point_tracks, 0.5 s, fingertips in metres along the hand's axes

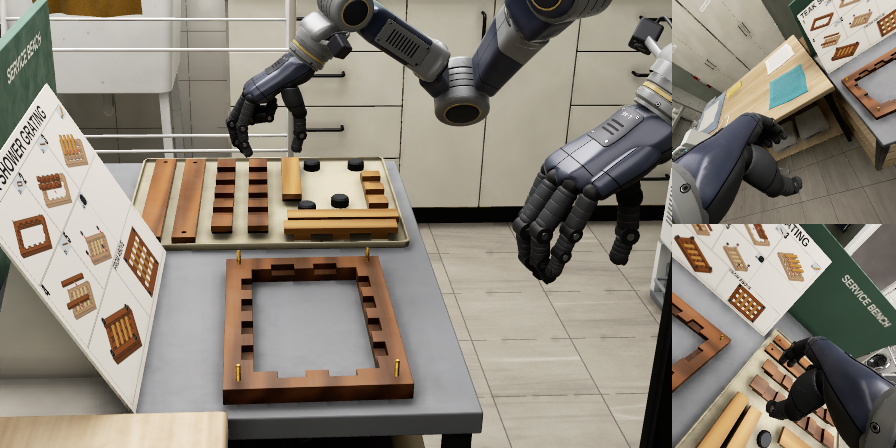R -99 -119 1532, -2 92 40, -98 6 -19, 61, tips 15 8 124, 24 82 125, 6 86 125, -10 40 66, -21 39 60. L 211 26 889, -1 91 41, 98 -8 21, 62, tips 15 -8 124, 21 -85 126, 4 -86 125, -12 -86 122, -28 -89 109. Base. Camera 1545, 2 -91 -41
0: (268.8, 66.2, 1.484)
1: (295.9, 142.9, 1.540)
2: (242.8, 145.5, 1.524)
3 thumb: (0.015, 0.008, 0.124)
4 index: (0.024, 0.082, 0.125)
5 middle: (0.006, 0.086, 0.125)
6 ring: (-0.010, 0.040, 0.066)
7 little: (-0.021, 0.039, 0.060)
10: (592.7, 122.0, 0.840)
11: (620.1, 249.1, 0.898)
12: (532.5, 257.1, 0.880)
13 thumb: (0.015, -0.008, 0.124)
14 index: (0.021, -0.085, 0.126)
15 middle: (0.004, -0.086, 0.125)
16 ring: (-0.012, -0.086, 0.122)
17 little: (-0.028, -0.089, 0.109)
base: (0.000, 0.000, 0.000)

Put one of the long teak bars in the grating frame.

0: (264.5, 74.8, 1.531)
1: (284.4, 149.4, 1.584)
2: (245.8, 150.7, 1.575)
3 thumb: (0.015, 0.020, 0.124)
4 index: (0.024, 0.074, 0.125)
5 middle: (0.006, 0.075, 0.125)
10: (543.9, 162.0, 0.883)
11: (561.7, 282.0, 0.938)
12: (499.3, 287.9, 0.925)
13 thumb: (0.015, -0.018, 0.124)
14 index: (0.021, -0.074, 0.126)
15 middle: (0.004, -0.075, 0.125)
16 ring: (-0.012, -0.075, 0.122)
17 little: (-0.027, -0.077, 0.109)
